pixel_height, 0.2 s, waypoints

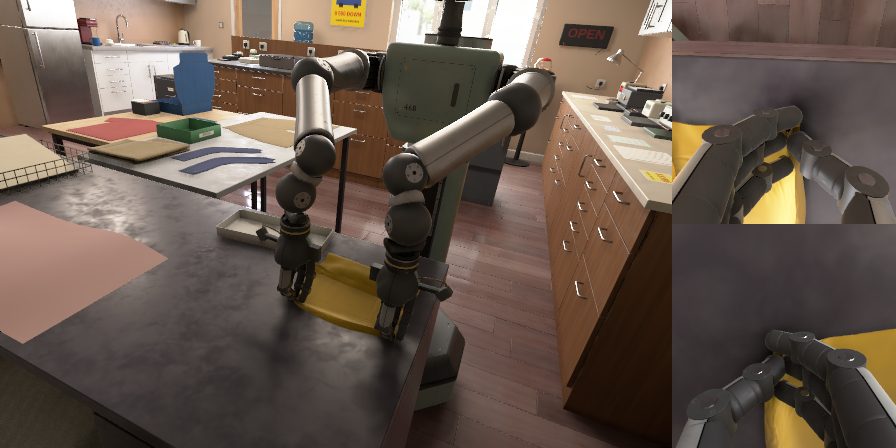R -51 507 685, 1 100 3, 44 -3 90, 0, tips 0 -7 146, 23 -4 144, 0 5 148, -23 -3 145. L 145 508 590, 1 100 3, -46 3 -89, 0, tips 0 11 145, 23 4 145, 0 -6 148, -23 2 146. Base. Camera 527, 3 44 90, 100 -8 0

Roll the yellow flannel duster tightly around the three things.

R294286029500501501500t500511495i500500500m500490496r500499499 L391322028500500500500t500489495i500500500m500509497r500502499 B500500500
